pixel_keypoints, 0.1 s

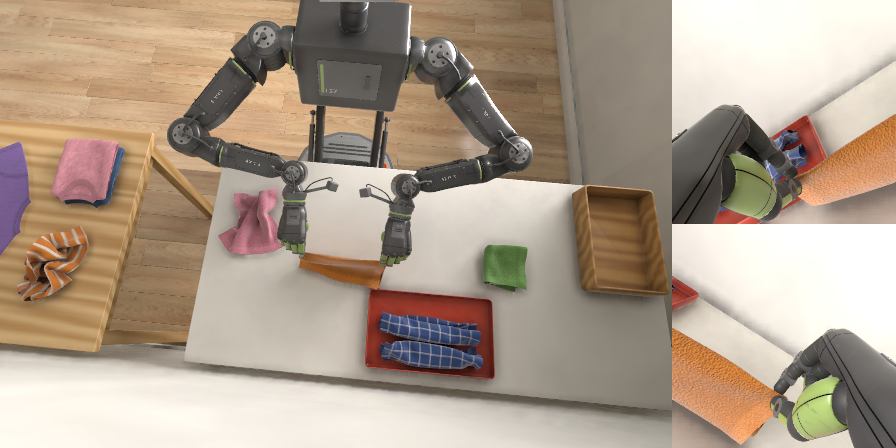R -95 76 1042, 4 70 71, -8 72 -69, 0, tips 15 41 122, 17 57 124, 7 45 63, -10 43 56, -22 42 51. L 132 108 1031, -13 69 71, 9 -70 70, 0, tips 15 -33 124, 17 -47 124, 6 -45 63, -10 -43 56, -22 -42 51. Base. Camera 1125, 0 -29 -96

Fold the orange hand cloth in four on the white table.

R462489517467531513466539513t504524488i504473486m500500500r500499500l501499500 L555507517545548513546555513t504468486i506530481m500501501r500500500l500500500 B500500500
